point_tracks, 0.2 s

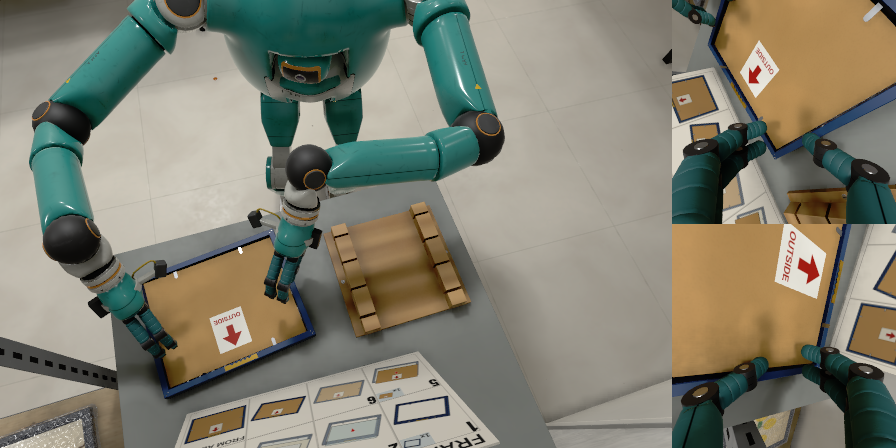R -307 199 800, 34 75 56, 53 34 -78, 34, tips 0 -25 145, 12 26 147, -12 26 147. L -91 108 813, -22 82 53, 28 -47 84, 37, tips 0 28 145, 12 -26 146, -12 -26 146. Camera 858, 2 -42 -91
0: (118.4, 290.8, 0.732)
1: (156.6, 328.6, 0.821)
2: (163.6, 345.1, 0.779)
3: (0.000, -0.025, 0.145)
4: (0.012, 0.026, 0.147)
5: (-0.012, 0.026, 0.147)
10: (295.3, 229.1, 0.749)
11: (289.7, 274.8, 0.836)
12: (277.7, 293.2, 0.789)
13: (0.000, 0.028, 0.145)
14: (0.012, -0.026, 0.146)
15: (-0.012, -0.026, 0.146)

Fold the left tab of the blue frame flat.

0: (119.0, 291.5, 0.735)
1: (156.7, 328.0, 0.826)
2: (164.4, 346.4, 0.780)
3: (0.000, -0.032, 0.147)
10: (298.0, 223.3, 0.757)
11: (292.1, 269.0, 0.845)
12: (280.1, 286.8, 0.798)
14: (0.012, -0.025, 0.146)
